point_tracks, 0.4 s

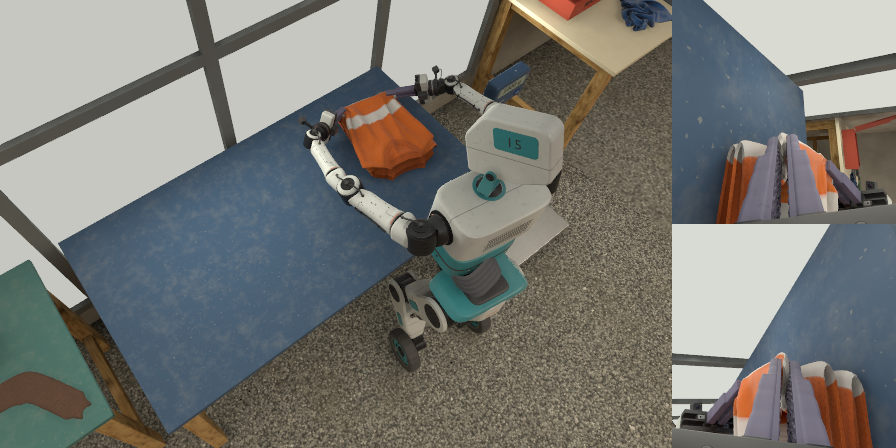R 223 -542 2169, -94 7 32, 32 45 84, 7. L 24 -456 2114, 43 -56 71, 23 -69 -68, 7. Base. Camera 1684, 3 -49 -87
0: (417.1, 88.9, 2.130)
1: (387.8, 91.1, 2.157)
2: (389.2, 95.4, 2.180)
10: (327.8, 123.4, 2.029)
11: (341.6, 108.2, 2.104)
12: (340.0, 113.8, 2.123)
base: (0.000, 0.000, 0.000)

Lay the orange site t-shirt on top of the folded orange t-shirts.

0: (416.1, 88.9, 2.137)
1: (386.9, 90.8, 2.166)
2: (388.3, 94.8, 2.186)
10: (327.4, 122.5, 2.034)
11: (340.5, 107.6, 2.112)
12: (339.2, 113.0, 2.129)
